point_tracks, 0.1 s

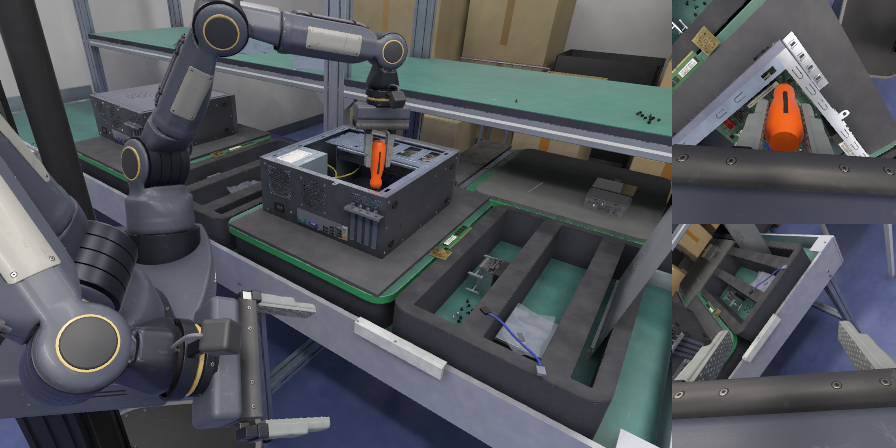R -30 151 477, 78 22 59, 14 85 -50, 110. L 90 -137 957, -4 91 42, -99 3 -14, 32. Camera 672, 2 -87 -49
0: (201.7, 358.7, 0.406)
1: (301.3, 305.8, 0.510)
2: (314.9, 428.1, 0.445)
10: (380.8, 103.4, 0.906)
11: (364.7, 160.0, 0.953)
12: (387.9, 159.8, 0.961)

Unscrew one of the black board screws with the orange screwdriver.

0: (201.6, 358.9, 0.406)
1: (301.3, 306.0, 0.510)
2: (314.9, 428.3, 0.444)
10: (380.6, 104.9, 0.906)
11: (372.5, 162.0, 0.951)
12: (379.4, 160.6, 0.963)
